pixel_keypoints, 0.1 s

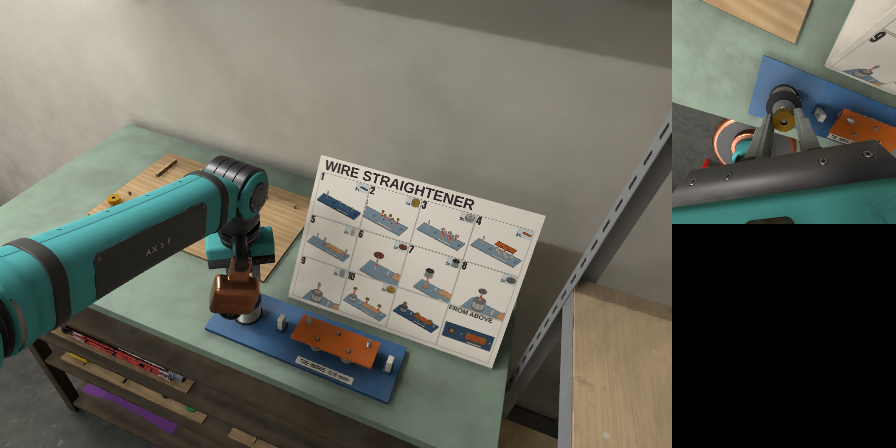R -168 111 850, -6 74 67, 98 -9 19, 29. Camera 763, 7 -74 -67

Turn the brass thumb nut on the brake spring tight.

R404517501398585509419591493
